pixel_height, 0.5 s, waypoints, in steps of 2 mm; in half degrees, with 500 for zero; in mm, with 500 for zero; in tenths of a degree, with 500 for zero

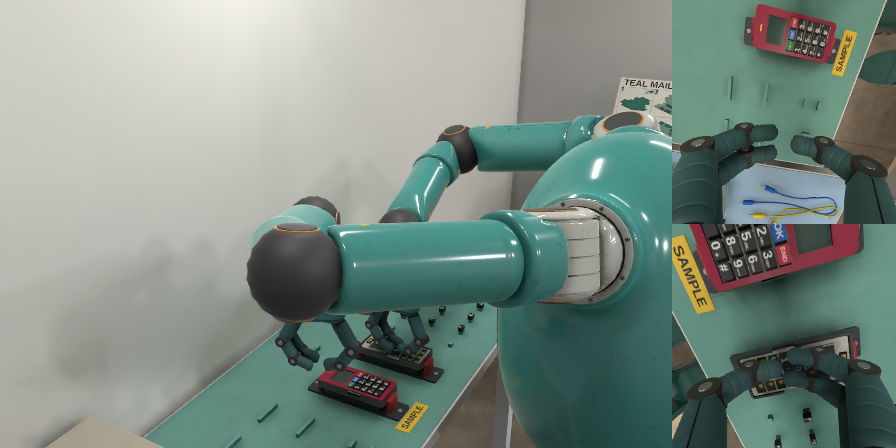R 94 714 1106, 0 100 -1, -74 0 67, 2, tips 0 -10 130, 12 11 132, -12 6 130. L -38 614 911, 1 100 0, 92 -1 -38, 12, tips 0 15 130, 12 -14 130, -12 -14 130. Base. Camera 1555, -1 39 92, 100 2 0

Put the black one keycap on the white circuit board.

R397351419500502500499t500502498i500497498m500500500 L319366470500500500499t500501500i500499500m500501500
